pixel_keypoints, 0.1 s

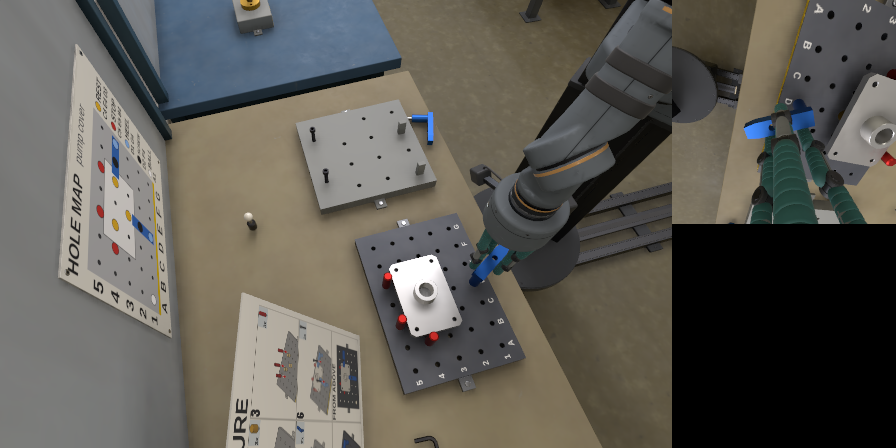R 273 64 715, 3 48 87, -27 85 -46, 33. Base. Camera 1606, -4 -47 -88

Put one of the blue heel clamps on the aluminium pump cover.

R675507492653546483650561505 B500500500
